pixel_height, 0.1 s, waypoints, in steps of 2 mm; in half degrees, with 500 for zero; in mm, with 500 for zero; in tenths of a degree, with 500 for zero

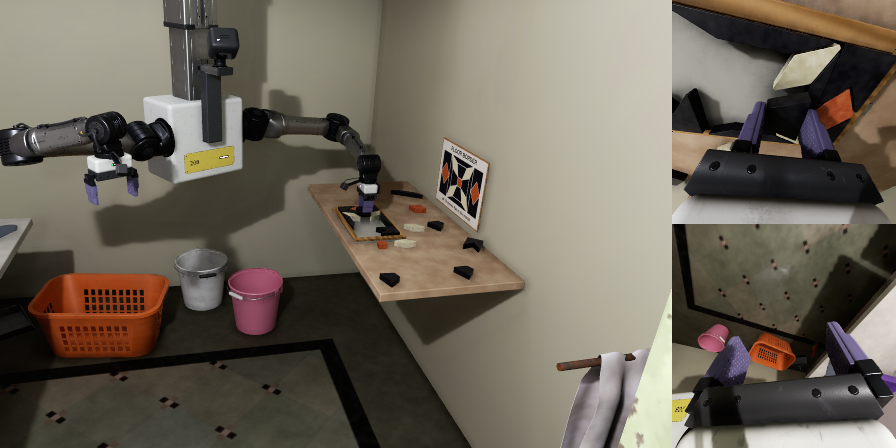R -544 506 1322, 0 100 0, -69 0 -73, 94. L 160 753 1985, 0 100 0, -26 0 97, 44. Base. Camera 1636, 2 39 92, 100 -6 0

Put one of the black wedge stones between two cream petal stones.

R113193565 L364206441500499500491 B500500500
